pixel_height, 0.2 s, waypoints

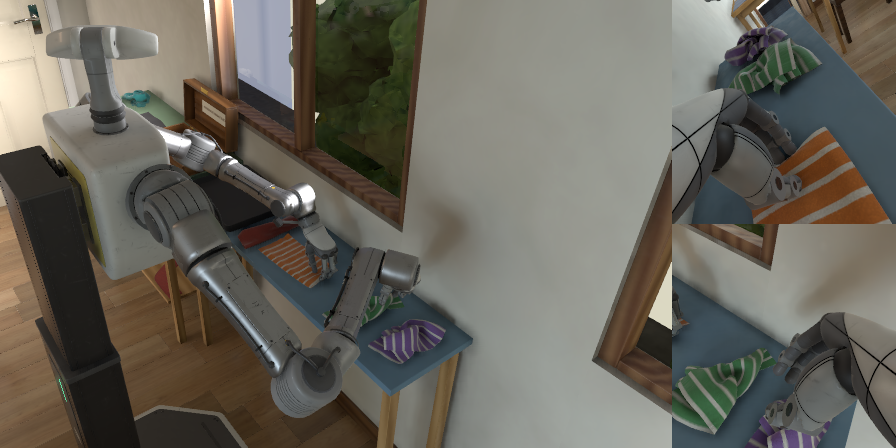R 156 984 1150, -27 94 20, 60 0 80, 31, tips 15 27 134, 25 75 136, 7 74 135, -11 43 71. L -20 1121 1406, -1 100 1, -71 -1 71, 22, tips 15 -31 134, 25 -70 135, 7 -68 135, -11 -43 72. Base. Camera 1137, 1 56 83, 100 -3 0

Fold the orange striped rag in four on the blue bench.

R387294153500500500499t500500499i500500500r500500500 L317272013500500500493t500497500i500505500m500505500r500500500 B500500500
